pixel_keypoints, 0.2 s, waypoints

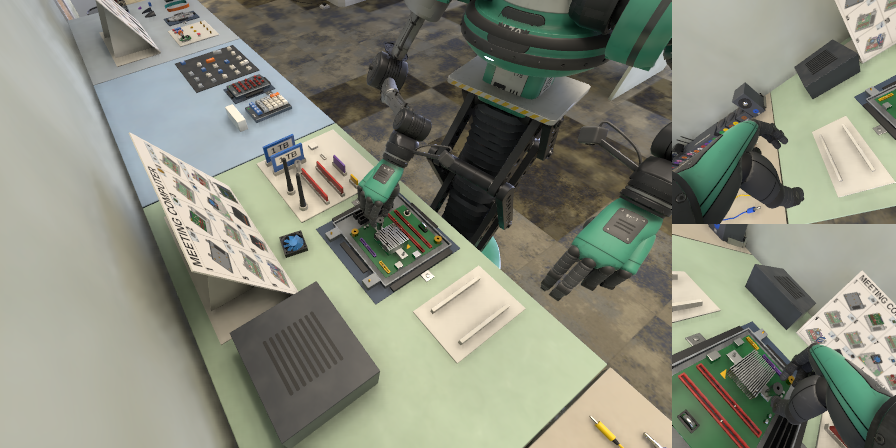R 104 -15 820, 0 66 75, -67 56 -49, 14, tips 15 26 124, 16 67 126, 6 43 74, -10 40 66, -21 39 59. L 361 75 542, 4 61 79, 73 -56 39, 68, tips 16 -5 125, 23 -88 126, 6 -89 126, -10 -40 66, -21 -39 59. Base. Camera 703, -5 -61 -79

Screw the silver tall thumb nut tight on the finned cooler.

R547427488545480488539490492t500500500i500500500m500500500r500500500l500500500 L771500500739545498714594502t500500500i500500500m500500500r500500500l500500499 B500500500
